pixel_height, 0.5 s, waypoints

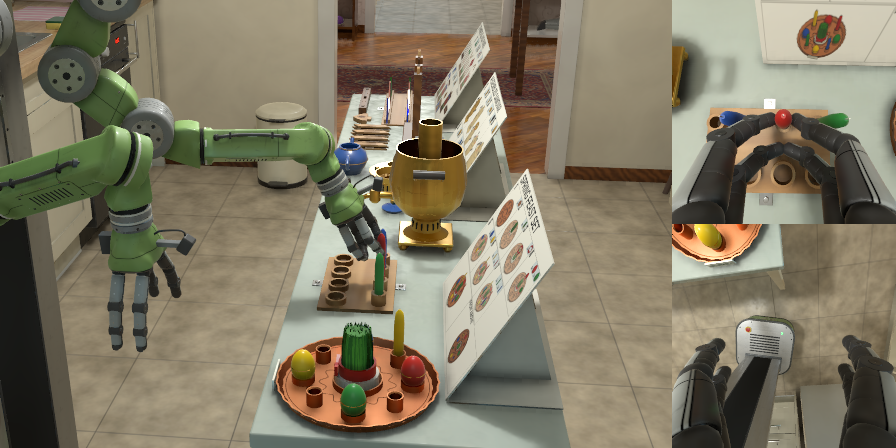R -280 668 1187, 6 100 4, -18 5 -98, 126, tips 18 -74 147, 18 74 147, -18 74 147, -18 -74 147. L 75 775 1637, 48 87 -5, -10 0 -99, 13, tips 18 13 146, 18 -16 146, -18 -6 143, -18 7 143. Base. Camera 869, 0 40 92, 100 0 0

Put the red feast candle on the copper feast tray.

R146313202i500500500m500500500 L389228162499518500487t500490496i500514495m500504498r500496498 B500500500
